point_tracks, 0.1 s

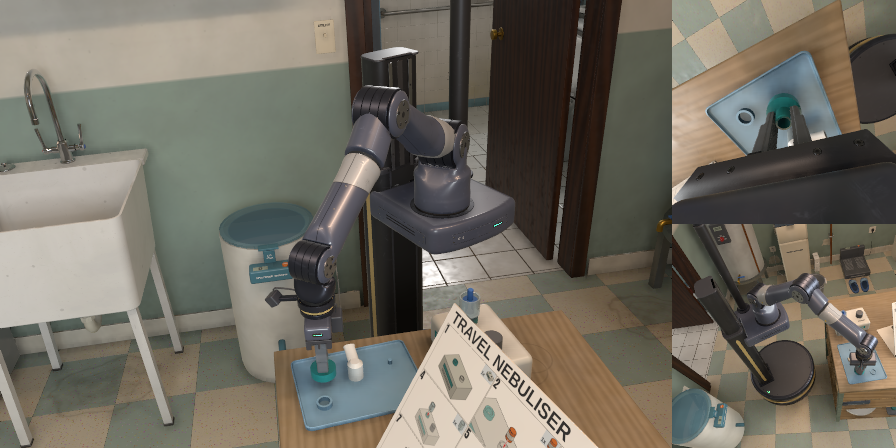R -26 265 1187, 7 88 47, -2 -47 88, 21. Base. Camera 834, -7 -88 -47
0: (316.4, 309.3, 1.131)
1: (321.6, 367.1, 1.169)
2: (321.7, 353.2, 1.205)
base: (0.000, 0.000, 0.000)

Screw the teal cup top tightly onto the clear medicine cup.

0: (319.1, 295.0, 1.118)
1: (324.6, 350.3, 1.165)
2: (324.0, 343.6, 1.183)
